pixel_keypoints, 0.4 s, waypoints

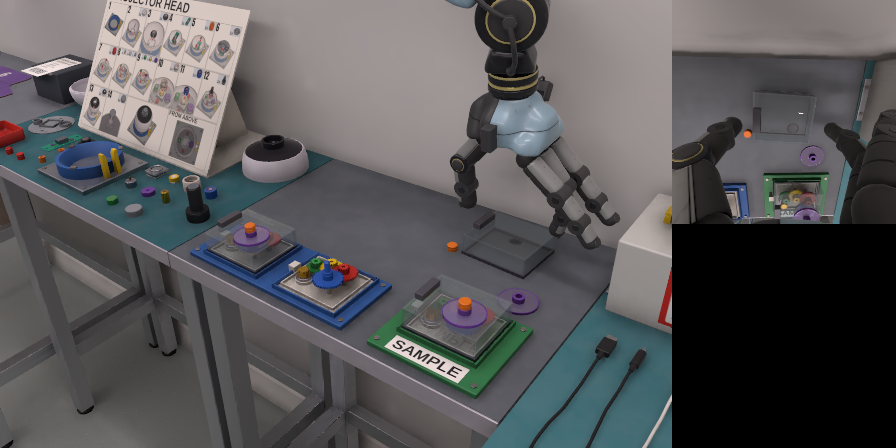R 242 -22 930, 14 82 56, 74 29 -60, 113, tips 0 -70 176, 30 122 159, 0 67 178, -30 124 157. Camera 1348, -5 -85 -52

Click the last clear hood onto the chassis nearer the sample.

R672402521631491520714536521t500500500i500503497m500500500r500500500
